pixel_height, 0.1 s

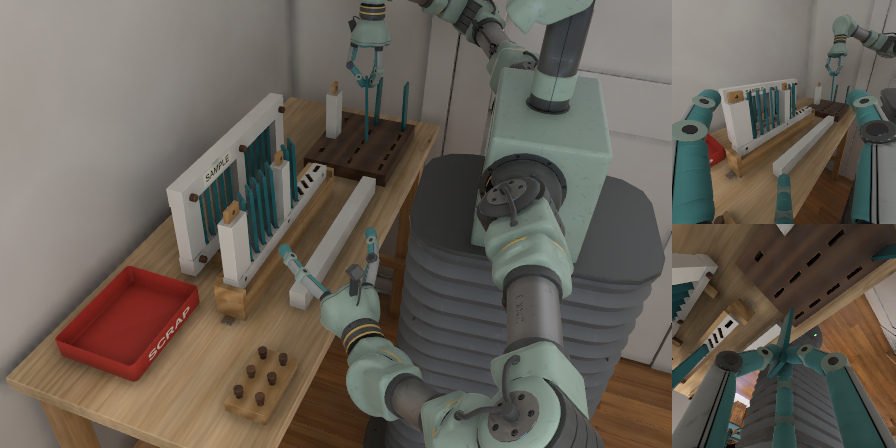R 91 621 1362, -1 99 -15, 100 0 -5, 4, tips 0 -13 146, 7 5 144, -7 5 144. L 0 650 737, -31 -6 95, 83 -50 24, 142, tips 0 82 147, 71 -41 147, -71 -41 147. Base. Camera 847, 1 61 79, 100 -2 0

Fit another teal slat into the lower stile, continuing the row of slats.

R347093226499484500496t500514493i499492498m501491497 L327261197 B500500500
